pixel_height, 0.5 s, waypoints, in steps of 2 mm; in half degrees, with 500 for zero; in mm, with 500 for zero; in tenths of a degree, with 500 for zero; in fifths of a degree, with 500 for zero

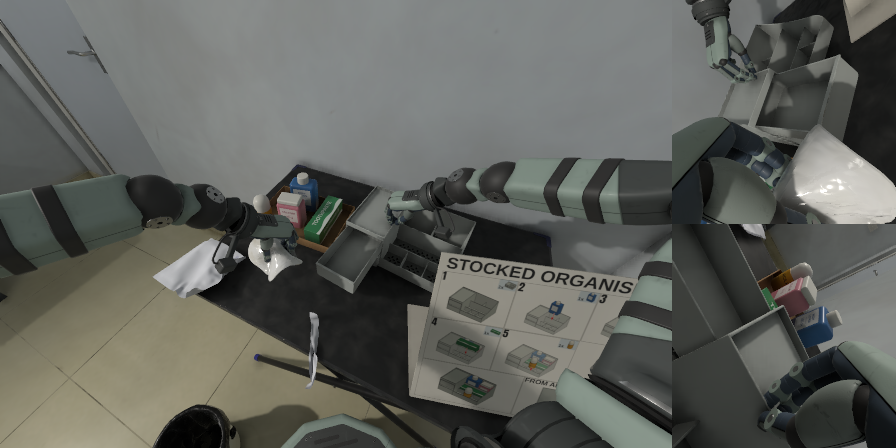R 152 469 455, -2 98 21, -90 -11 41, 0, tips 12 33 104, 19 44 104, 5 42 104, -8 36 47. L -114 440 336, 0 100 8, -90 4 -43, 31, tips 13 -4 107, 17 -48 105, 4 -47 104, -11 -47 103. Base. Head -12 46. Camera 1329, 0 73 69, 100 0 0

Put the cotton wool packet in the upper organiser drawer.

R394222427499500500500t503528485i499494498m499483487r500500500 L304250447500543499486t500485500i499509497m500502498r500502499 B500500500 E501500
